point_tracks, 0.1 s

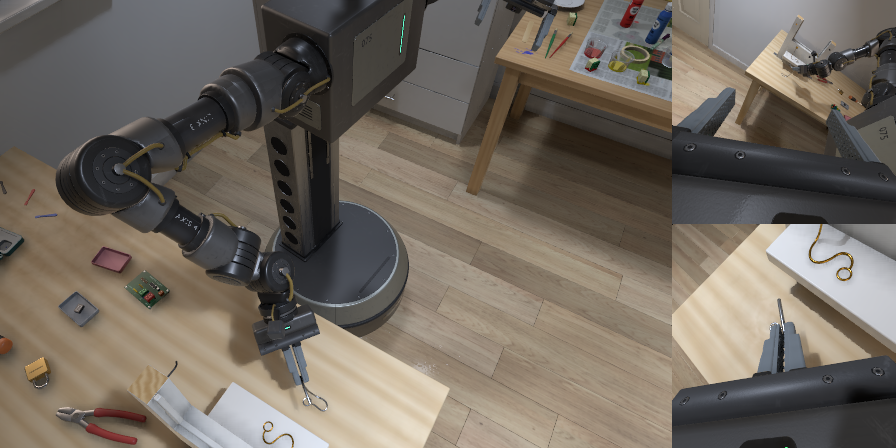R -66 281 889, 27 94 19, -93 30 -22, 4. L 332 -372 922, -40 90 -19, -91 -41 -2, 110. Camera 974, 0 -60 -80
0: (280.7, 316.1, 0.866)
1: (305.4, 372.5, 0.891)
2: (293.2, 377.3, 0.886)
10: (528.1, -20.8, 0.944)
11: (477.2, 15.4, 0.920)
12: (538.6, 43.5, 0.923)

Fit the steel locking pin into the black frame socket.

0: (278.9, 312.3, 0.856)
1: (295.7, 372.9, 0.878)
2: (284.6, 375.3, 0.876)
10: (528.1, -20.8, 0.944)
11: (477.3, 15.4, 0.920)
12: (538.6, 43.4, 0.923)
